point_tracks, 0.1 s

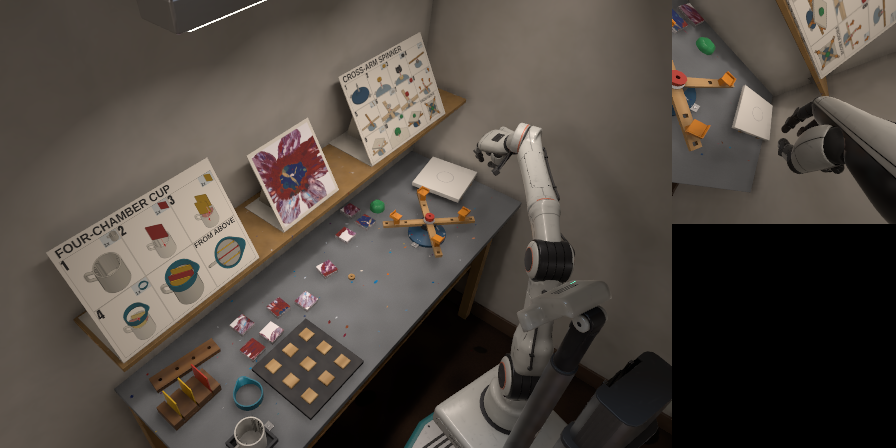R 551 -199 1824, 34 44 83, -56 -61 56, 0, tips 28 83 164, 30 129 178, 8 51 106, -13 47 96, -28 49 86. Base. Camera 2202, 0 -71 -70
0: (491.3, 145.7, 1.725)
1: (496.8, 166.9, 1.819)
2: (492.6, 163.7, 1.830)
3: (0.028, 0.083, 0.164)
4: (0.030, 0.129, 0.178)
5: (0.008, 0.051, 0.106)
6: (-0.013, 0.047, 0.096)
7: (-0.028, 0.049, 0.086)
base: (0.000, 0.000, 0.000)

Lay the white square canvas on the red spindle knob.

0: (493.0, 143.6, 1.734)
1: (495.9, 167.4, 1.825)
2: (492.2, 163.9, 1.837)
3: (0.028, 0.087, 0.162)
5: (0.008, 0.049, 0.107)
6: (-0.013, 0.047, 0.095)
7: (-0.027, 0.049, 0.086)
